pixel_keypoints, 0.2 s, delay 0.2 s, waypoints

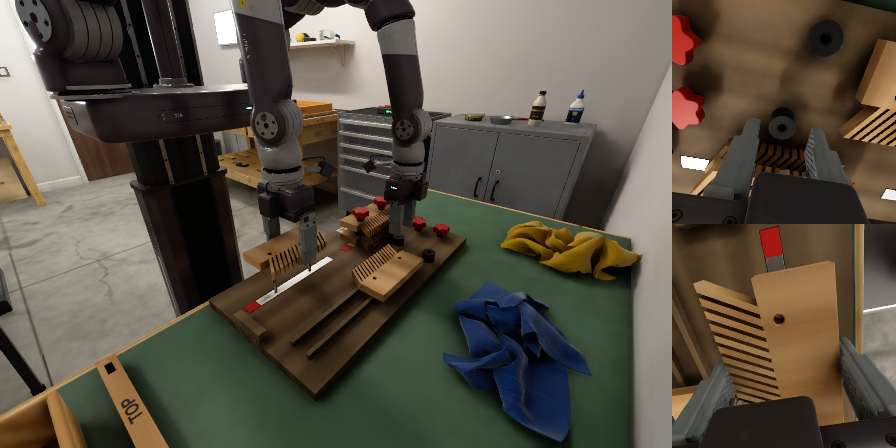R -85 42 560, 2 89 46, -75 -29 59, 87. L 153 3 704, 1 89 46, -65 36 -67, 42. Base. Camera 395, -1 -89 -46

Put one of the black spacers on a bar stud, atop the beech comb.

R449452511472554516438528504 L569428502557508501570494501 B500499500
